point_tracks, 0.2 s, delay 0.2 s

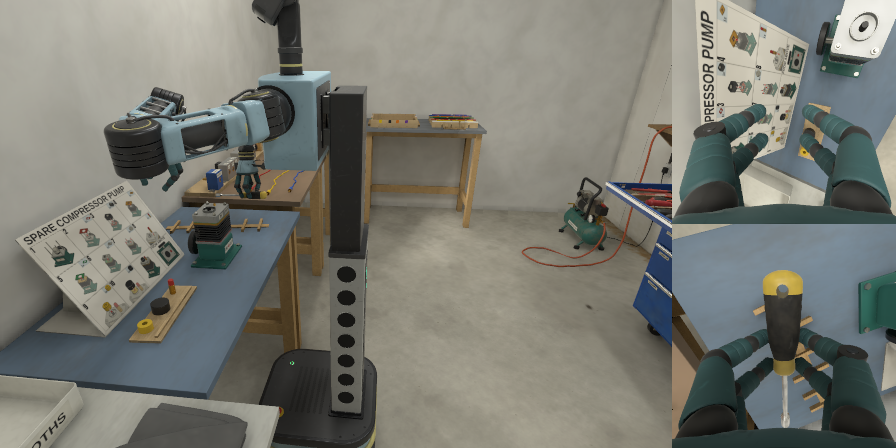R -341 -116 1550, 1 97 23, -37 22 -90, 24, tips 18 -20 130, 19 20 131, -19 18 130, -19 -18 130. L -485 -118 1080, -33 78 52, 94 27 20, 37, tips 18 26 131, 19 -26 131, -19 -26 131, -19 26 131. Base. Camera 667, 0 -91 -42
0: (245.8, 162.3, 1.522)
1: (250.9, 192.5, 1.570)
2: (244.5, 194.2, 1.530)
3: (0.018, -0.020, 0.130)
4: (0.019, 0.020, 0.131)
5: (-0.019, 0.018, 0.130)
6: (-0.019, -0.018, 0.130)
10: (161.4, 140.2, 1.017)
11: (167.5, 182.6, 1.086)
12: (145.9, 176.6, 1.075)
13: (0.018, 0.026, 0.131)
14: (0.019, -0.026, 0.131)
15: (-0.019, -0.026, 0.131)
16: (-0.019, 0.026, 0.131)
base: (0.000, 0.000, 0.000)

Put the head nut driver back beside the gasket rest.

0: (262.1, 175.0, 1.586)
1: (265.5, 202.0, 1.647)
2: (263.3, 204.5, 1.620)
3: (0.018, 0.000, 0.122)
4: (0.019, -0.010, 0.116)
5: (-0.019, -0.008, 0.117)
6: (-0.019, 0.009, 0.117)
10: (161.8, 139.8, 1.019)
11: (167.5, 182.4, 1.086)
12: (145.9, 176.2, 1.075)
13: (0.019, 0.026, 0.131)
14: (0.019, -0.027, 0.132)
16: (-0.019, 0.027, 0.131)
